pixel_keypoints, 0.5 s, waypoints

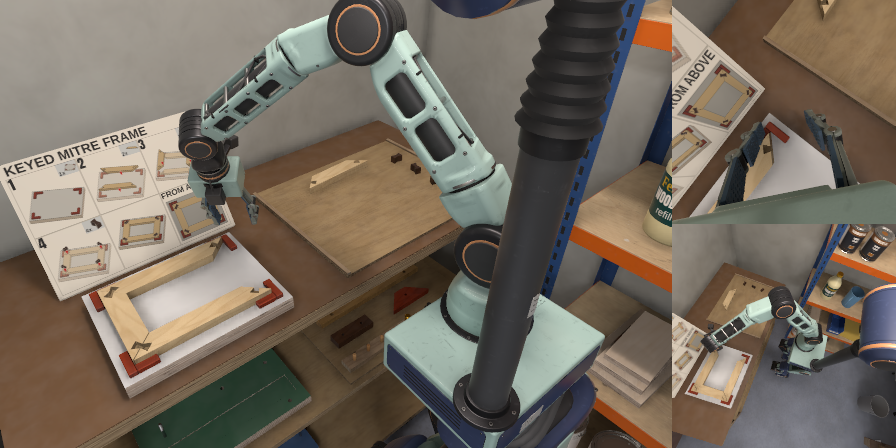R -227 -18 1082, 4 49 87, 100 -2 -4, 72. Base. Camera 732, -4 -80 -60

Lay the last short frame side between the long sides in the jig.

R437383627437423625469434600
